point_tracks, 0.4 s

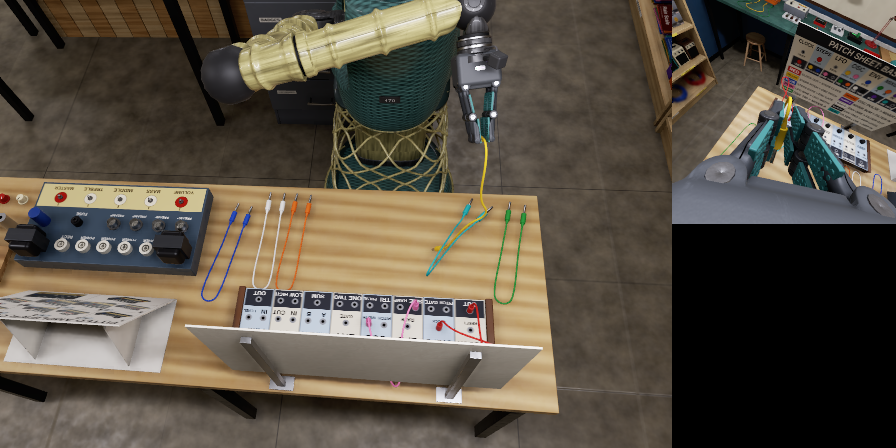R 275 -173 1013, 13 97 19, -99 13 1, 12. Base. Camera 2160, -7 -46 -88
0: (474.9, 67.0, 0.990)
1: (488.2, 131.0, 1.013)
2: (471.4, 133.2, 1.013)
base: (0.000, 0.000, 0.000)

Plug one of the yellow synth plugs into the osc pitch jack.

0: (478.8, 42.7, 0.941)
1: (489.8, 110.8, 0.962)
2: (478.8, 112.3, 0.963)
